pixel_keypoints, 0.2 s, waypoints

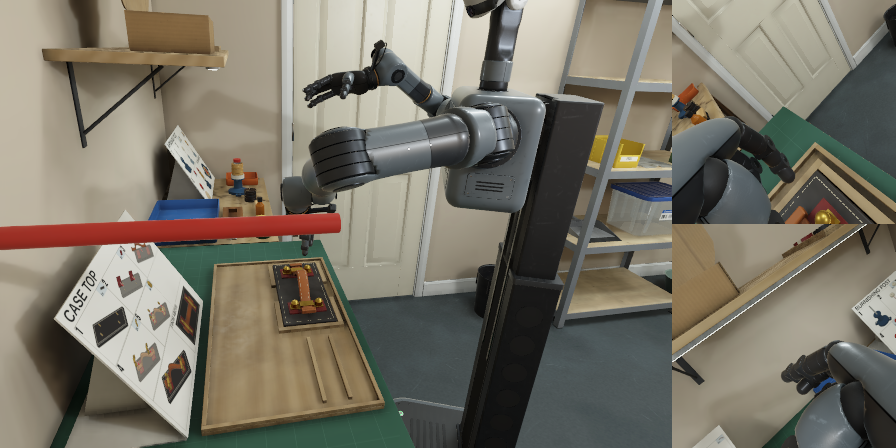R -29 -352 1132, -52 64 -57, -82 -20 53, 96, tips 17 -13 122, 29 106 123, 6 107 125, -18 107 121. L -84 61 1175, -4 92 39, -3 39 -92, 24, tips 17 -19 124, 26 -75 125, 6 -44 75, -13 -40 66. Base. Camera 1440, 5 -92 -38

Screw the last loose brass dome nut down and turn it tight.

R511277500506307500472304500 L471476503471540509469532500t500493500i499508500m500500500r500500500 B500500500
